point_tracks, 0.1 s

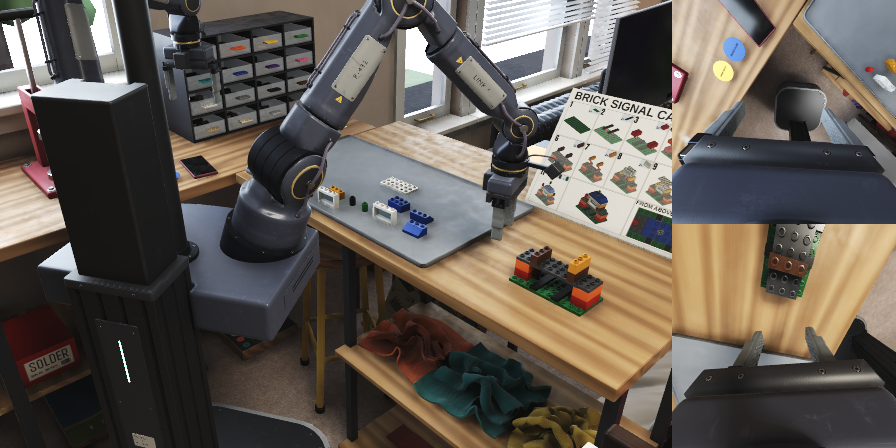R 337 5 1229, 3 88 48, -53 42 -74, 60. L -348 -315 1496, 2 88 48, 96 12 -27, 110. Base. Camera 700, -3 -88 -48
0: (508.1, 170.7, 1.172)
1: (508.1, 217.1, 1.259)
2: (495.1, 233.8, 1.200)
10: (186.8, 45.5, 1.439)
11: (217.5, 96.7, 1.479)
12: (170.3, 93.4, 1.514)
base: (0.000, 0.000, 0.000)

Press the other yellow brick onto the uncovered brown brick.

0: (482.9, 163.7, 1.210)
1: (481.6, 208.7, 1.299)
2: (473.8, 225.6, 1.235)
10: (186.7, 45.5, 1.439)
11: (217.5, 96.7, 1.479)
12: (170.3, 93.5, 1.514)
